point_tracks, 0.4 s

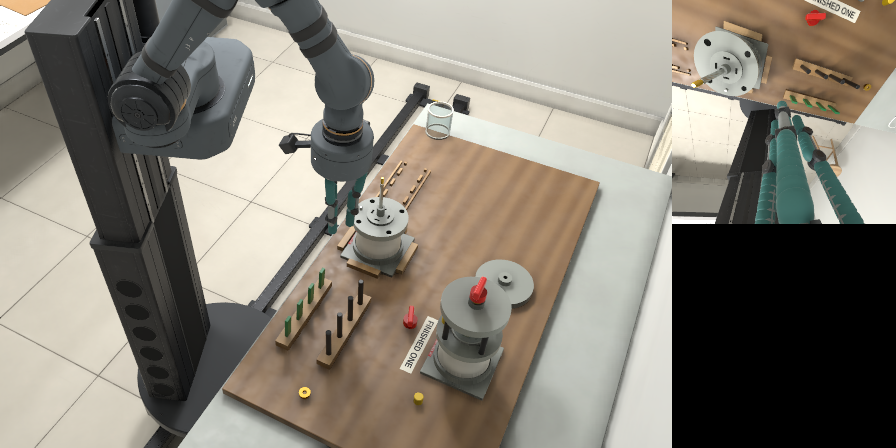R 4 -9 1229, -3 68 73, 52 64 -57, 26. Base. Camera 1070, 0 -70 -72
0: (339.7, 168.8, 1.141)
1: (330.8, 210.2, 1.242)
2: (344.1, 226.4, 1.216)
base: (0.000, 0.000, 0.000)

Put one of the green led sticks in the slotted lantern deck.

0: (311.2, 212.8, 1.142)
1: (299.0, 253.7, 1.238)
2: (320.6, 264.4, 1.223)
